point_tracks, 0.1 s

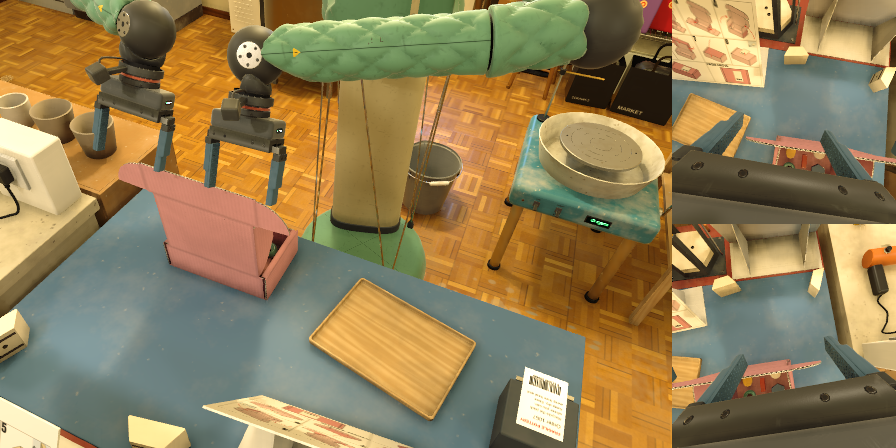R -357 -122 870, -27 91 32, -94 -33 13, 107. L -156 -58 822, -17 94 29, -91 -27 32, 107. Camera 888, 5 -71 -71
0: (138.4, 83.6, 0.831)
1: (161.3, 164.2, 0.862)
2: (96.1, 141.5, 0.878)
10: (248.4, 113.8, 0.787)
11: (207.2, 178.3, 0.843)
12: (273.3, 197.4, 0.801)

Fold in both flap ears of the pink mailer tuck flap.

0: (141.3, 99.3, 0.849)
1: (163.9, 177.7, 0.879)
2: (99.6, 155.7, 0.895)
10: (248.2, 130.1, 0.803)
11: (207.9, 192.6, 0.858)
12: (273.1, 211.6, 0.818)
